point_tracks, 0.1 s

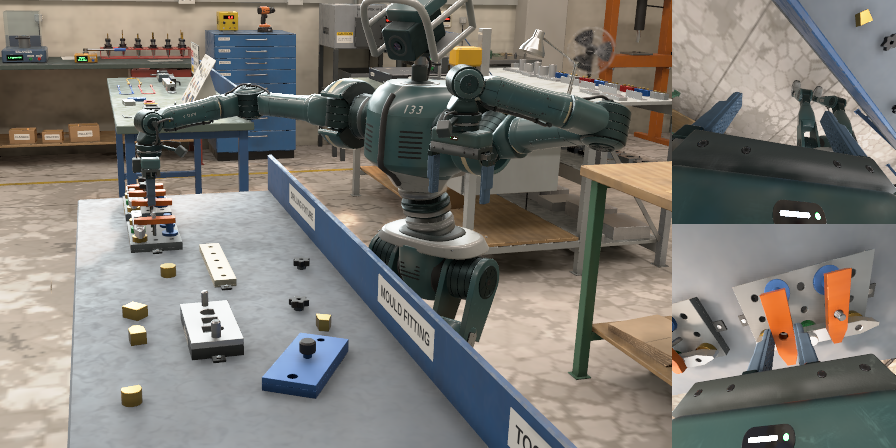R -496 -66 2266, -2 96 26, 27 26 -93, 28. L 235 -62 1620, -2 96 27, -71 -20 67, 110. Base. Camera 666, 2 -96 -27
0: (148.6, 154.5, 2.235)
1: (149.6, 196.5, 2.289)
2: (150.7, 200.7, 2.244)
10: (461.1, 128.5, 1.587)
11: (430.8, 184.8, 1.664)
12: (485.7, 196.9, 1.576)
base: (0.000, 0.000, 0.000)

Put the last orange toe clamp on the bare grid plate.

0: (148.7, 158.6, 2.238)
1: (149.9, 201.0, 2.286)
2: (150.7, 204.1, 2.253)
10: (461.3, 128.5, 1.587)
11: (430.9, 184.7, 1.664)
12: (485.8, 196.8, 1.576)
